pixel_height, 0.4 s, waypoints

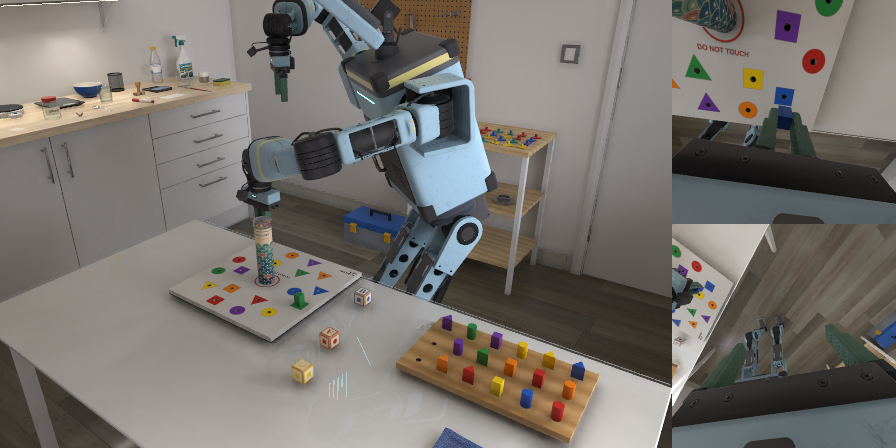R -180 353 1774, 0 100 0, -24 0 97, 110. L -220 673 1451, 0 100 1, -75 0 66, 18. Base. Camera 778, -1 42 91, 100 1 0

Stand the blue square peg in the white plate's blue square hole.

R280093425 L263229096500500500482 B500500500
